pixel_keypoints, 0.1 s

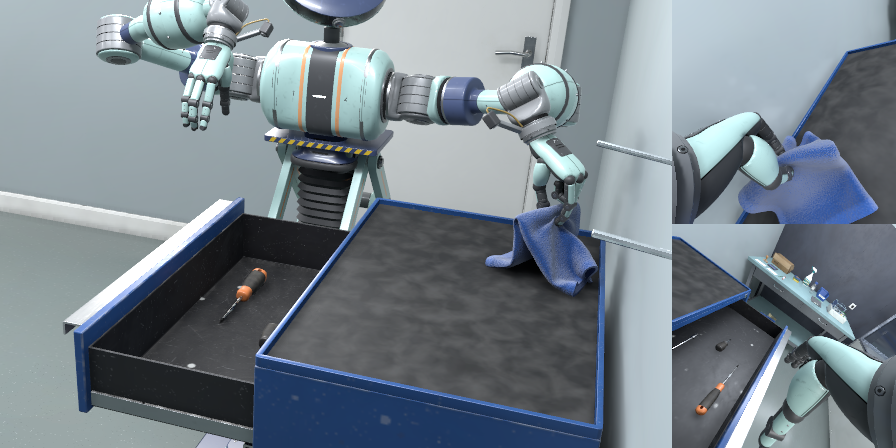R -236 -207 1634, -6 92 38, -29 35 -89, 96, tips 15 -12 123, 21 106 124, 4 106 125, -13 107 122. L 371 -12 1454, -4 93 37, -68 -30 67, 1, tips 15 -37 123, 16 -60 125, 6 -45 63, -10 -43 55. Camera 779, 6 -92 -38

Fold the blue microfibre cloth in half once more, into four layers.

R378246500389328500364349500 L716352497702452497710455500t501487495i502515495m500500500r500500500
